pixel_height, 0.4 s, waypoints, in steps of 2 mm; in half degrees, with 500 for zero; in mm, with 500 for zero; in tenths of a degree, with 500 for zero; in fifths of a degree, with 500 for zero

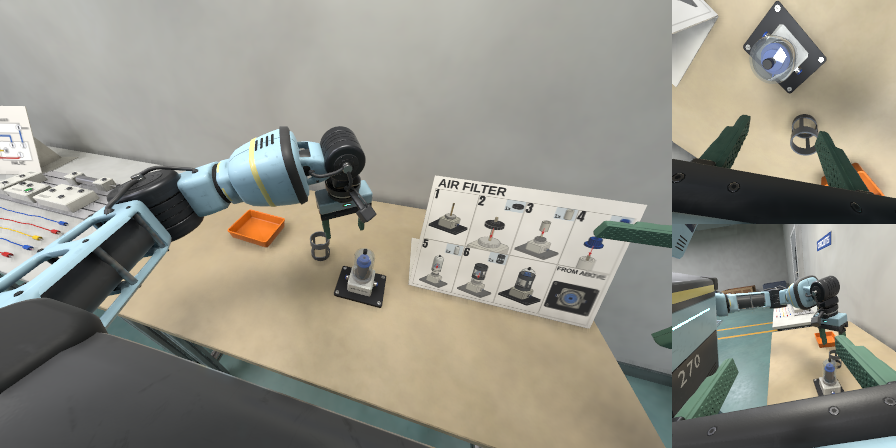R 297 183 127, -94 7 32, 31 -9 94, 110. L 21 376 398, 5 99 14, -96 9 -26, 74. Base. Head 15 42. Camera 1409, 0 67 74, 100 0 0

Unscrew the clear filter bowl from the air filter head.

R642275613 L357236519494591513500 B500500500 E499500
